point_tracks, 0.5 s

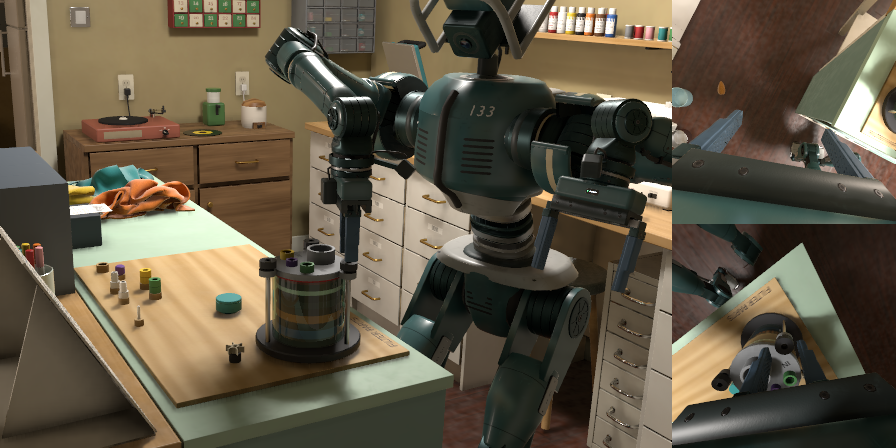R 20 40 1297, -2 96 26, 15 26 -95, 37. L 327 64 1110, -27 96 2, -69 -21 69, 110. Base. Camera 575, 2 -96 -27
0: (350.1, 173.9, 1.265)
1: (344.9, 243.3, 1.324)
2: (350.9, 253.9, 1.270)
10: (602.0, 184.7, 1.107)
11: (535.8, 258.8, 1.155)
12: (622.3, 283.0, 1.065)
base: (0.000, 0.000, 0.000)

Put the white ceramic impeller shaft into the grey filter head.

0: (311.6, 154.1, 1.274)
1: (296.6, 225.1, 1.322)
2: (320.2, 232.5, 1.287)
10: (601.7, 184.9, 1.107)
11: (535.5, 259.0, 1.155)
12: (622.0, 283.2, 1.065)
